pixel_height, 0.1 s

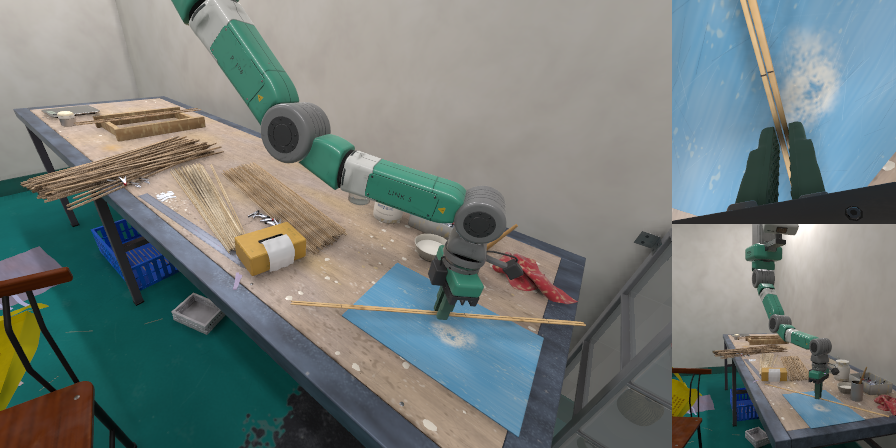R 246 451 415, -1 100 1, -2 1 -100, 10. Base. Camera 497, 4 54 84, 100 -8 0

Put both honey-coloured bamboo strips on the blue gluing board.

R438317022500501499499
